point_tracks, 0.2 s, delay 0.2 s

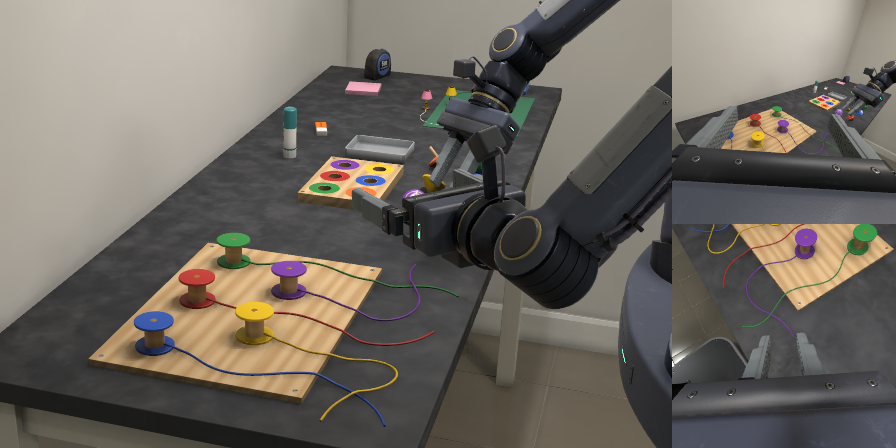R 166 -65 1605, -49 86 -13, -69 -30 66, 30. L 79 -34 1113, -45 -29 84, 89 -18 41, 110. Camera 1492, 2 -92 -39
0: (485.0, 110.8, 1.620)
1: (459.9, 184.1, 1.588)
2: (434.1, 175.0, 1.622)
10: (477.5, 223.4, 1.012)
11: (465.2, 179.2, 1.140)
12: (356.3, 200.7, 1.087)

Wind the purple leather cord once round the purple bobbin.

0: (456.6, 138.3, 1.610)
1: (441.9, 218.7, 1.598)
2: (415.7, 209.2, 1.630)
10: (477.2, 223.7, 1.012)
11: (465.1, 179.3, 1.140)
12: (356.1, 200.7, 1.086)
